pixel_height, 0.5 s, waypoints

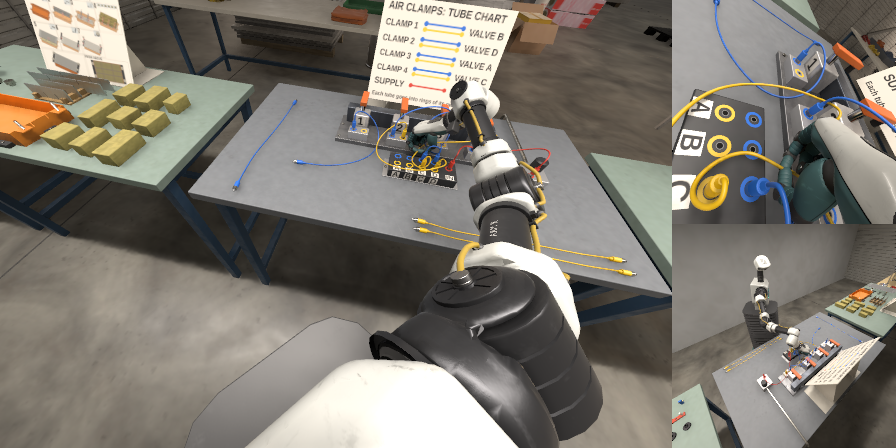R 304 477 646, 0 100 -1, -78 0 63, 0, tips 17 41 104, 20 49 106, 6 43 68, -10 40 61, -21 40 55. Base. Camera 503, 5 82 58, 100 -6 0

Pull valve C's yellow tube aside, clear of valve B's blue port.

R417148046504512475500t503517489i503484487m500501495r500501496l500501497 B500500500
